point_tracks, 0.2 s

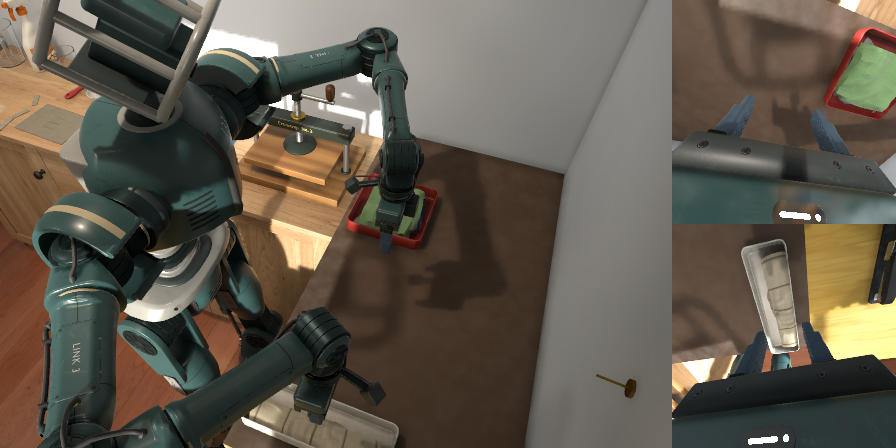R -21 283 814, -1 66 76, -32 71 -62, 50. L 116 18 1062, 1 65 76, 33 -72 62, 80. Base. Camera 1017, 1 -66 -75
0: (320.8, 366.0, 0.723)
1: (328.8, 379.2, 0.836)
2: (314.2, 419.6, 0.792)
10: (394.6, 191.5, 0.971)
11: (396.0, 214.6, 1.092)
12: (383.7, 249.2, 1.031)
base: (0.000, 0.000, 0.000)

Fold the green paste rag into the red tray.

0: (320.9, 365.8, 0.723)
1: (328.9, 379.0, 0.836)
2: (314.2, 419.4, 0.792)
10: (394.6, 191.9, 0.970)
11: (396.0, 215.0, 1.091)
12: (383.8, 249.7, 1.030)
